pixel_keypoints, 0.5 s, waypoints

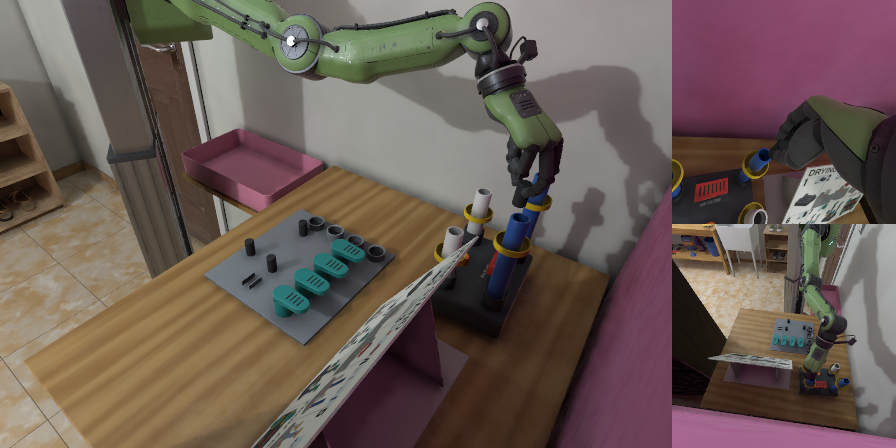R 283 -62 632, 9 80 59, 38 52 -77, 13, tips 15 33 124, 23 60 125, 6 61 125, -10 42 56. Base. Camera 662, 0 -79 -61

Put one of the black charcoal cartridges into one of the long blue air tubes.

R703340515685445508695455523t500518494i498491497m500490496r500501500 B500500500
